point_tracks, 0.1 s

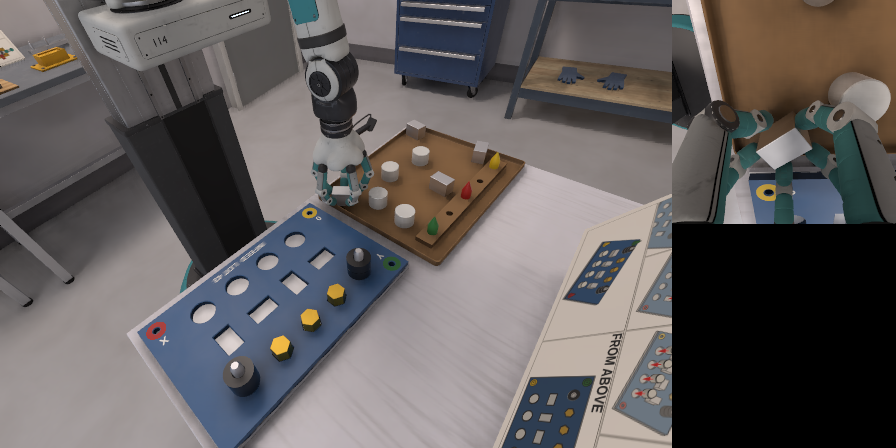R 14 -70 741, 8 70 71, -14 71 -69, 44, tips 0 -30 146, 29 -10 146, 18 24 146, -17 24 147, -29 -10 146. Camera 513, -8 -70 -71
0: (337.2, 143.0, 0.656)
1: (343.3, 181.5, 0.763)
2: (339.5, 200.8, 0.719)
3: (0.000, -0.030, 0.146)
4: (0.029, -0.010, 0.146)
5: (0.018, 0.024, 0.146)
6: (-0.017, 0.024, 0.147)
7: (-0.029, -0.010, 0.146)

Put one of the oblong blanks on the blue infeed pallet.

0: (337.3, 143.0, 0.656)
1: (343.2, 182.6, 0.761)
2: (339.8, 199.7, 0.721)
3: (0.000, -0.026, 0.146)
4: (0.027, -0.009, 0.146)
5: (0.016, 0.021, 0.146)
6: (-0.014, 0.020, 0.147)
7: (-0.027, -0.008, 0.146)
